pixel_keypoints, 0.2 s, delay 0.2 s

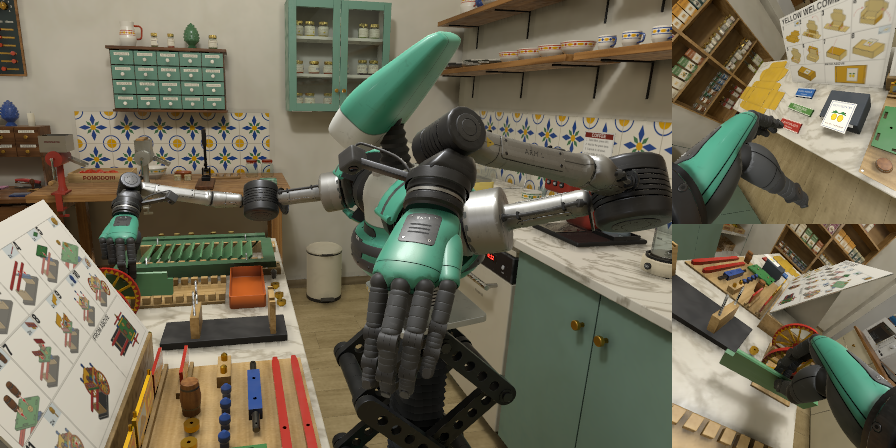R -466 113 1085, 2 100 8, 20 7 -98, 2, tips 15 39 124, 24 56 126, 7 56 125, -10 41 60, -21 40 54. L 58 121 471, -3 97 25, 39 -22 89, 96, tips 15 12 123, 21 -106 124, 4 -106 125, -13 -107 122, -28 -104 102. Base. Camera 1366, 2 -97 -25

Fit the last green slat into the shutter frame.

R288434478292515476291515481t502514495i498494498m499494498r500501497l500501498 L565506500 B500500500
